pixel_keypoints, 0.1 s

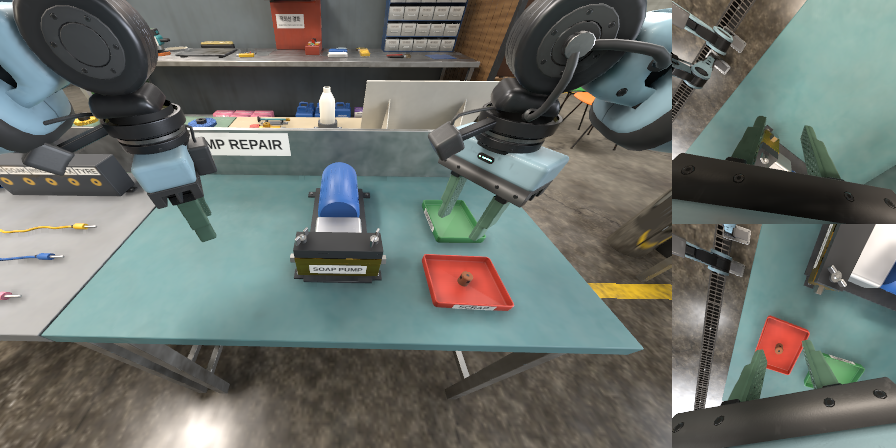R 187 -7 333, 0 71 71, -52 -60 61, 45. L -197 -5 333, 0 71 70, -48 -62 62, 45. Base. Head 0 45. Camera 438, 0 -71 -71

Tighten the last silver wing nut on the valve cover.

R681380482657517483616479486 L324377500
